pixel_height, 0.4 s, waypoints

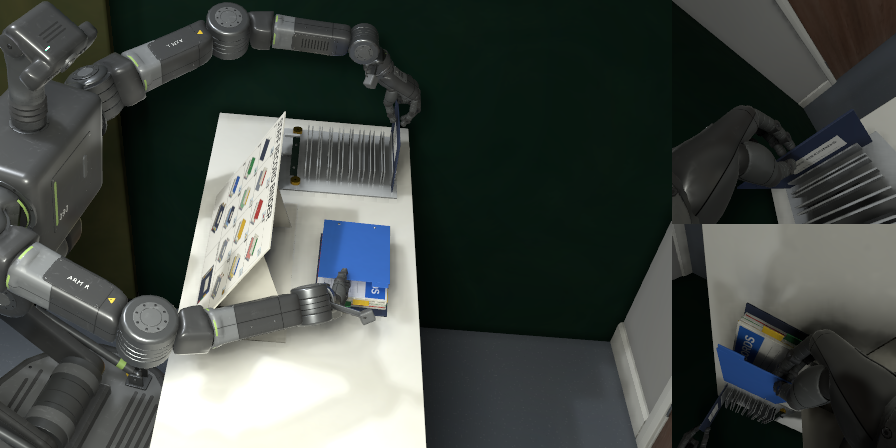R 128 1306 1247, 29 3 96, 0 100 -3, 0, tips 14 38 124, 23 50 125, 5 51 125, -10 43 56, -22 42 51. L 256 1233 1712, 1 100 7, -100 0 2, 9, tips 15 -35 125, 24 -58 125, 6 -59 125, -10 -40 66, -22 -40 59. Base. Camera 1383, 6 68 73, 100 -9 0

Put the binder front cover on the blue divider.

R343276076500500500500t501517494i498492497m500494497r500500500l500500500 L398118150500500500501t500500500i500500500r500500500l501500500 B500500500
